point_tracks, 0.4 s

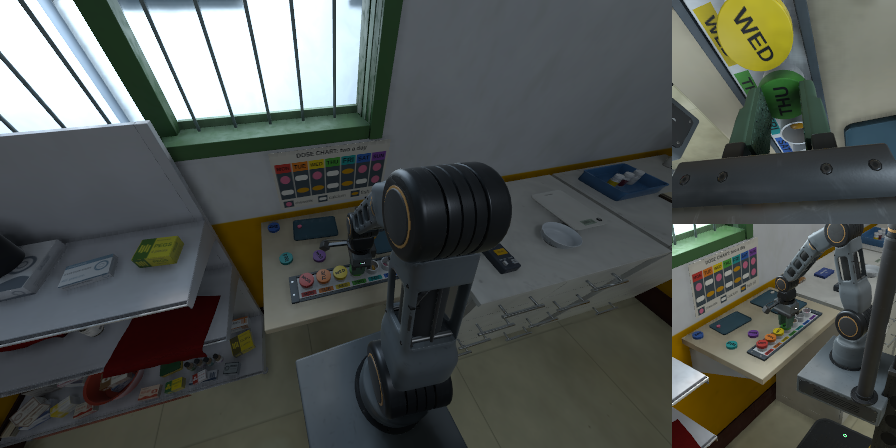R 66 132 709, -1 69 72, -12 -72 69, 28. Base. Camera 649, 0 -69 -72
0: (359.1, 240.7, 0.622)
1: (357.4, 271.4, 0.692)
2: (354.6, 258.5, 0.725)
base: (0.000, 0.000, 0.000)

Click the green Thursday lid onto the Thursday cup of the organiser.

0: (358.7, 244.2, 0.633)
1: (357.0, 274.1, 0.703)
2: (354.3, 261.3, 0.737)
